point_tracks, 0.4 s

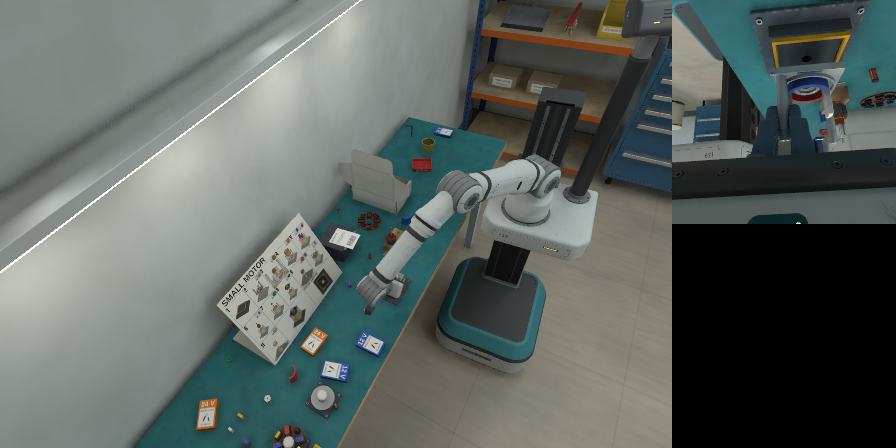R 201 190 1374, 44 -1 90, -84 -34 41, 11. Base. Camera 1273, -11 -66 -74
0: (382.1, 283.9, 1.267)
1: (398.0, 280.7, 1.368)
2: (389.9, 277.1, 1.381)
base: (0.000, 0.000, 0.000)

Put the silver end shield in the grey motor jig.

0: (381.2, 286.5, 1.285)
1: (395.6, 282.5, 1.389)
2: (390.4, 280.2, 1.397)
